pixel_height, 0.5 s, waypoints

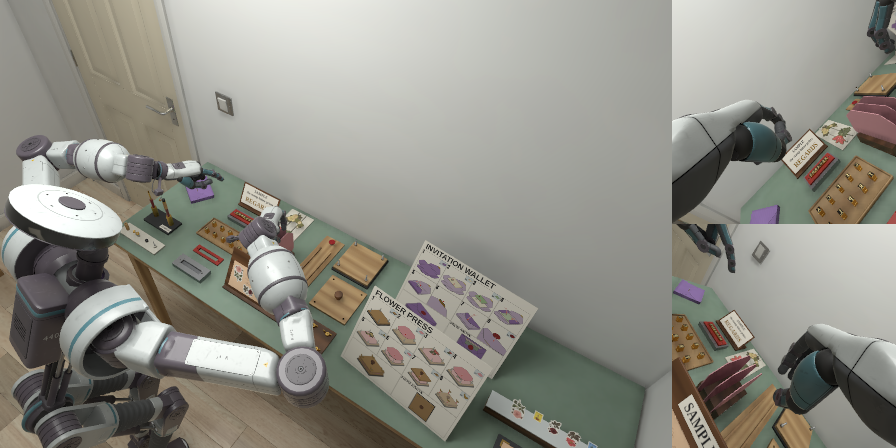R -154 1179 1054, 20 94 26, 10 -28 95, 27, tips 21 34 153, 30 82 155, 6 82 155. L -455 1172 1262, 22 94 24, -76 32 -56, 0, tips 45 -96 117, 40 -136 150, 8 -50 80. Base. Camera 1466, 3 73 68, 100 -4 0

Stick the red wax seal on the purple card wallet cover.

R277232287500500500499t500501499i500500500 L200187294t500500500i500501500m500501501 B508475507
